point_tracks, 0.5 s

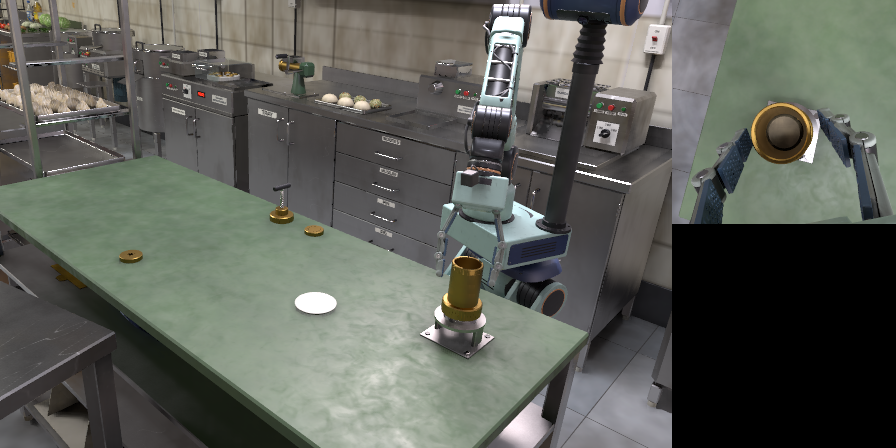R 244 89 1101, -17 99 0, -96 -16 23, 82. Base. Camera 644, 4 -92 -39
0: (476.1, 207.6, 1.101)
1: (493.2, 275.7, 1.089)
2: (438.0, 265.7, 1.113)
base: (0.000, 0.000, 0.000)

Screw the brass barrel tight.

0: (474.8, 210.3, 1.053)
1: (488.3, 267.3, 1.115)
2: (443.1, 273.7, 1.080)
